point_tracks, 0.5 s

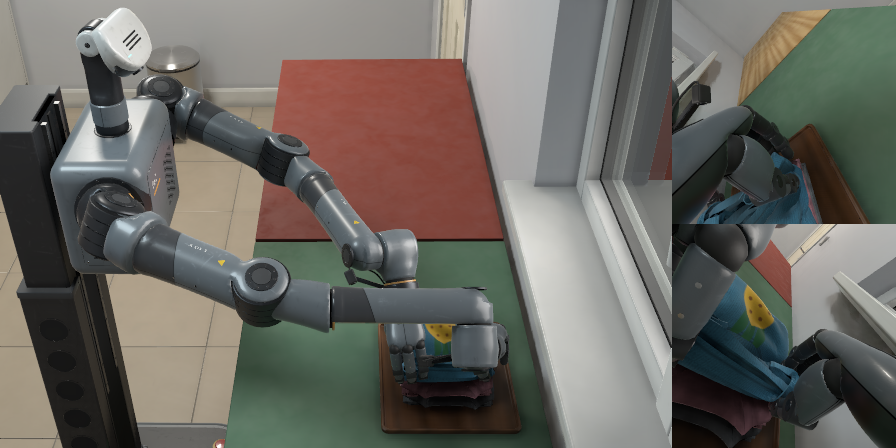R 275 262 1620, 25 71 66, 20 -71 68, 19, tips 17 29 123, 25 64 124, 6 65 124, -14 64 121. L 123 267 1614, 14 84 52, -5 -52 86, 19, tips 17 -29 124, 25 -63 124, 6 -64 125, -14 -64 121. Base. Camera 1224, -1 -81 -58
0: (475.7, 325.0, 1.540)
1: (484.2, 374.9, 1.607)
2: (486.0, 357.7, 1.633)
3: (0.017, 0.029, 0.123)
4: (0.025, 0.064, 0.124)
5: (0.006, 0.065, 0.124)
6: (-0.014, 0.064, 0.121)
10: (395.5, 317.3, 1.552)
11: (401.2, 362.3, 1.631)
12: (403.7, 376.1, 1.598)
13: (0.017, -0.029, 0.124)
14: (0.025, -0.063, 0.124)
15: (0.006, -0.064, 0.125)
16: (-0.014, -0.064, 0.121)
base: (0.000, 0.000, 0.000)

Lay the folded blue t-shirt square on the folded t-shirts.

0: (475.9, 326.6, 1.539)
1: (483.8, 381.0, 1.598)
2: (486.2, 358.7, 1.634)
3: (0.017, 0.023, 0.123)
4: (0.026, 0.074, 0.125)
5: (0.006, 0.071, 0.125)
6: (-0.014, 0.070, 0.121)
10: (396.4, 318.8, 1.551)
11: (401.6, 362.2, 1.635)
12: (405.6, 382.3, 1.585)
13: (0.018, -0.015, 0.124)
14: (0.025, -0.071, 0.125)
15: (0.006, -0.071, 0.125)
16: (-0.014, -0.071, 0.121)
